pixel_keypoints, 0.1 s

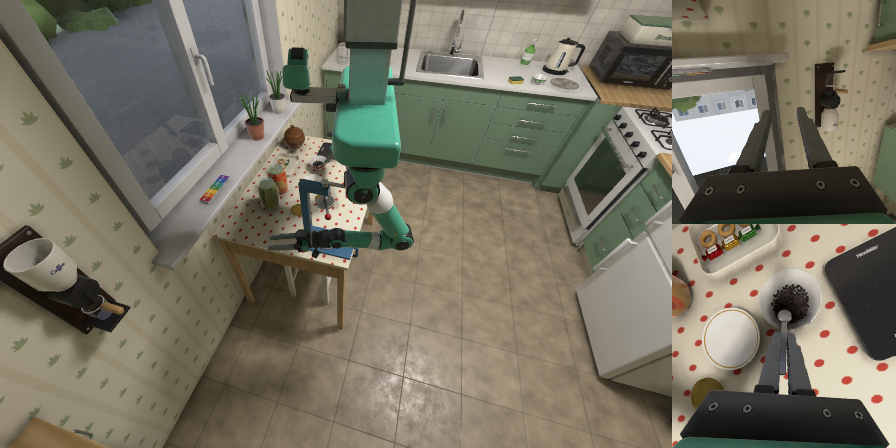R -51 -375 1785, -44 43 79, 69 -40 61, 8. L -239 70 1128, -99 7 7, 1 75 -67, 38. Base. Camera 1174, 0 -67 -75

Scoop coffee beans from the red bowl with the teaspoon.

R497386506489406509490405503 L467523500 B500500500
